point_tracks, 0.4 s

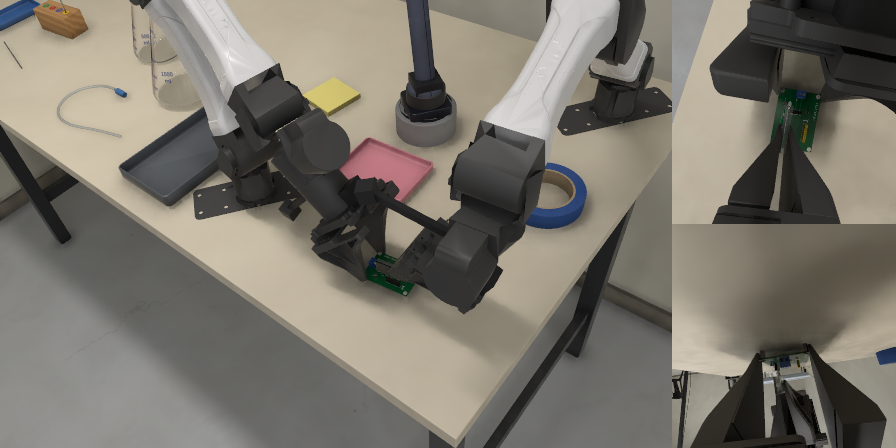R 45 51 855, 67 71 22, 53 -66 54, 49. L 78 58 805, -29 47 83, 54 -63 55, 6. Camera 678, -11 -67 -73
0: (308.4, 197.3, 0.828)
1: (354.7, 278.3, 0.836)
2: (379.8, 243.4, 0.874)
10: (435.5, 224.1, 0.705)
11: (400.6, 261.1, 0.812)
12: (390.7, 274.9, 0.797)

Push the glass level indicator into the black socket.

0: (308.3, 197.4, 0.828)
1: (355.1, 277.8, 0.837)
2: (379.4, 243.9, 0.873)
10: (435.2, 224.8, 0.705)
11: (399.7, 263.3, 0.810)
12: (390.6, 275.7, 0.797)
